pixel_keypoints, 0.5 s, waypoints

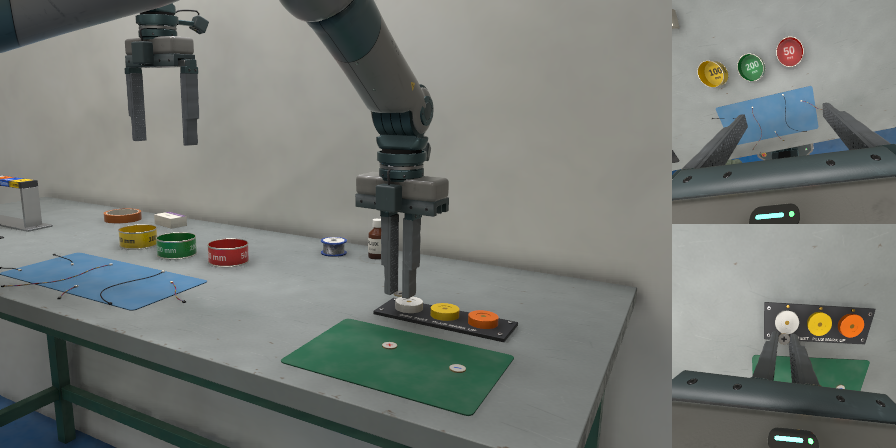R 95 94 904, 1 97 22, 81 12 -58, 19. L -304 -155 1072, -1 98 22, 81 13 -57, 128. Camera 339, 0 -97 -22

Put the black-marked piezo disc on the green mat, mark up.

R531505432521627432539634435 L324263500356371500302365500
